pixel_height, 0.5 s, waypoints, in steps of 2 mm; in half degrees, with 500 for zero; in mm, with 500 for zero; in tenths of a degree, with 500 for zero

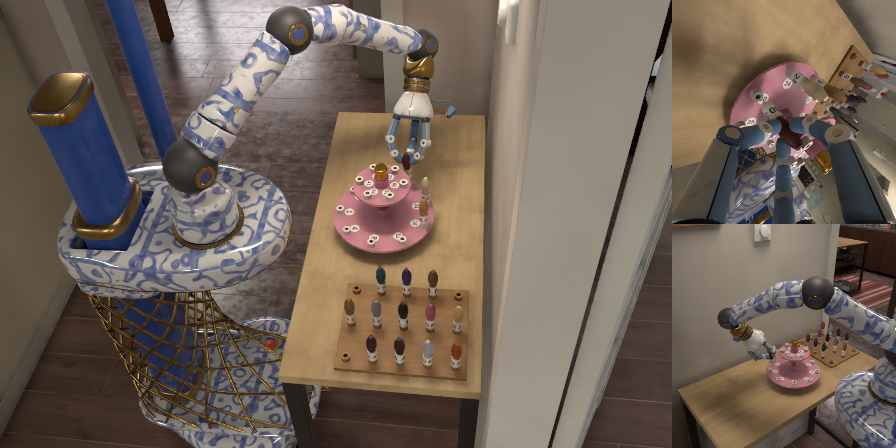R 68 1117 1245, -18 77 -61, -24 -63 -74, 14, tips 0 -12 146, 14 7 146, -15 8 146. Base. Camera 2070, -6 73 68, 100 9 0

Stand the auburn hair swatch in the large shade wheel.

R407159473500500500486t500504498i487498495m514496493 B500500500
